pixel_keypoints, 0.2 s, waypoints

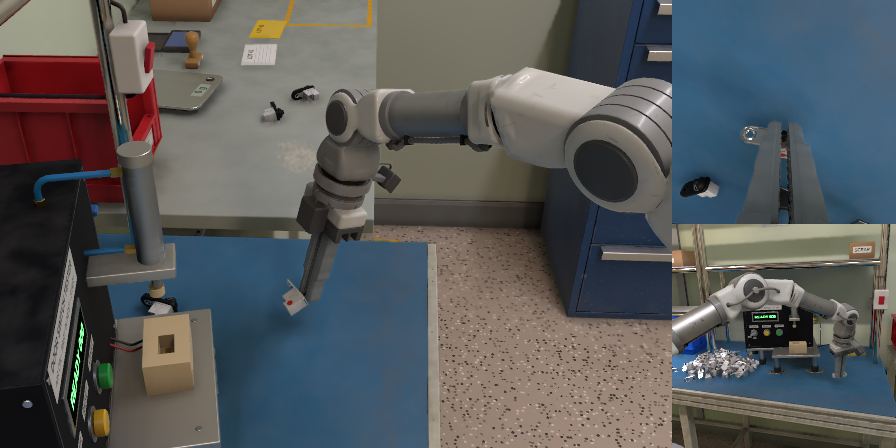R -32 83 1010, -24 84 48, 54 53 -65, 5. Camera 681, 0 -83 -55

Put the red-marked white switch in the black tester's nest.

R491485478477597484486610488
